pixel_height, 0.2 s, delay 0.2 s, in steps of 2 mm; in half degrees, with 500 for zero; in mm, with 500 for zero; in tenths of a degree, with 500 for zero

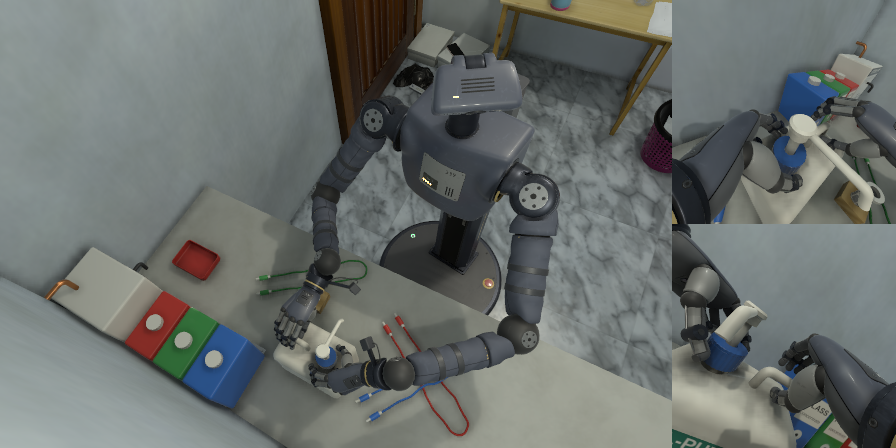R -242 1180 313, -34 73 -59, -36 -68 -63, 35, tips 15 22 124, 21 72 125, 4 72 125, -12 73 122, -27 75 109. L -161 1189 262, -47 64 61, 79 0 61, 68, tips 15 -5 124, 24 -88 126, 7 -88 125, -10 -40 66, -21 -39 60. Base. Camera 2147, -10 87 48, 99 11 0

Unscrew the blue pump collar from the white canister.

R295338484500500500488t500506500i500493500m500491500r500491500l500492500 L326358479500500500478t500489500i500508500m500509500r500500499l500500499 B500500500
